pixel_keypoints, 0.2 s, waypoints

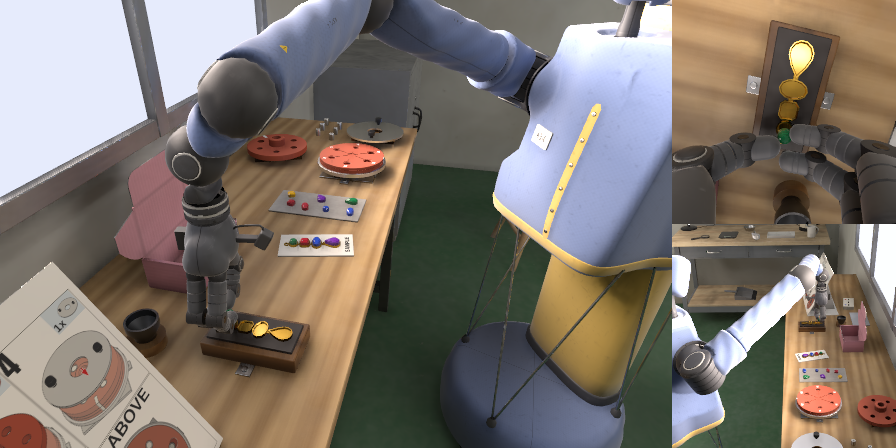R -172 140 699, 0 85 52, -10 52 -85, 3, tips 0 -15 159, 15 15 160, -15 6 159. Base. Camera 1361, 0 -85 -52

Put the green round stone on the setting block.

R379549512392636508388648514t500502498i500496498m500501500 B500500500
